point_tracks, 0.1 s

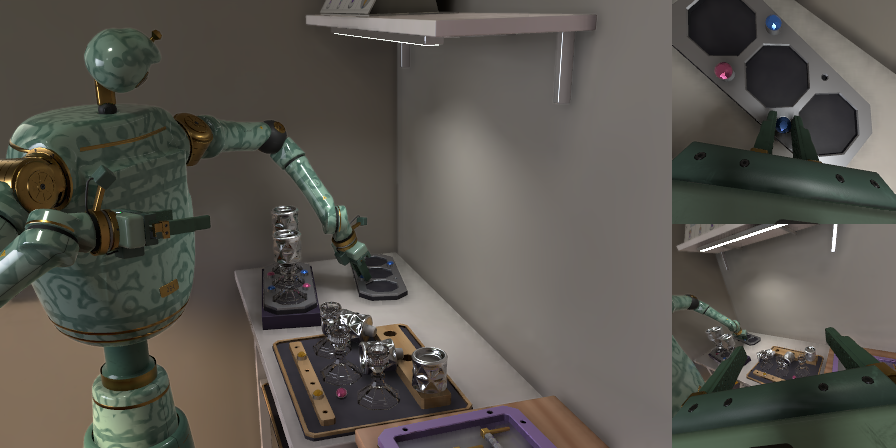R -246 -8 1136, 75 -13 65, 66 9 -75, 110. L 80 146 2037, 40 76 51, 57 23 -79, 21. Base. Camera 784, -3 -95 -30
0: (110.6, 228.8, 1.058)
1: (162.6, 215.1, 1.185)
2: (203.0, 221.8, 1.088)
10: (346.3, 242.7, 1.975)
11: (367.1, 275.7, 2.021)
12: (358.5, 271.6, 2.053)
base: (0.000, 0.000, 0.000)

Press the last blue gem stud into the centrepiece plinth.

0: (110.4, 229.1, 1.058)
1: (162.4, 215.3, 1.185)
2: (202.8, 222.1, 1.088)
10: (346.3, 243.3, 1.976)
11: (365.0, 275.1, 2.029)
12: (360.7, 273.1, 2.045)
